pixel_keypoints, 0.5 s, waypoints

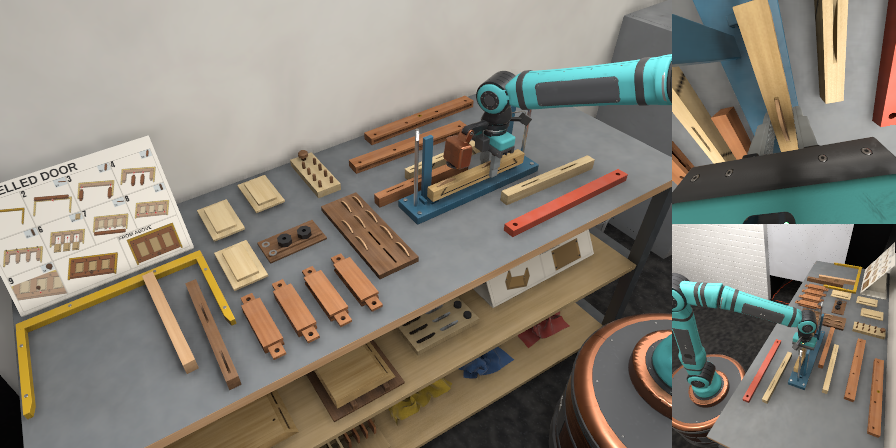R 408 -147 1408, 8 75 66, 47 55 -69, 26. Base. Camera 915, -8 -75 -66

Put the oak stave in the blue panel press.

R654356506645412499650417511 B500500500
